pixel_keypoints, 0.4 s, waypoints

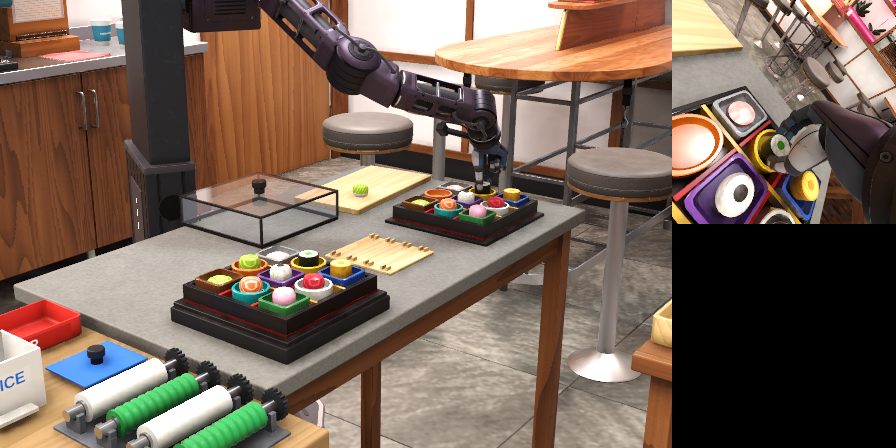R 309 -85 1946, 1 95 32, 40 -30 87, 28, tips 13 18 104, 20 60 105, 5 59 105, -8 35 51, -18 33 47. Base. Camera 607, -1 -95 -32

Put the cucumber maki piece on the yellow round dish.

R647356501643443504647437497t501502500i500499500m500498500r500500500l500500500 B500500500
